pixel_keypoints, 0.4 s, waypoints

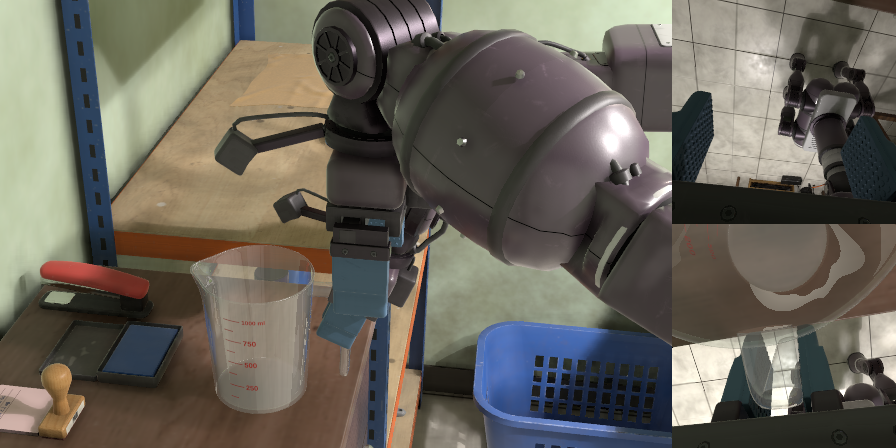R 4 104 1096, -37 78 49, 18 -46 87, 22. L 26 29 796, 0 88 48, 17 -47 87, 94. Camera 1691, 0 -88 -47

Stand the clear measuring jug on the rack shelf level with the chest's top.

R649455558601581575608568555 L537338500
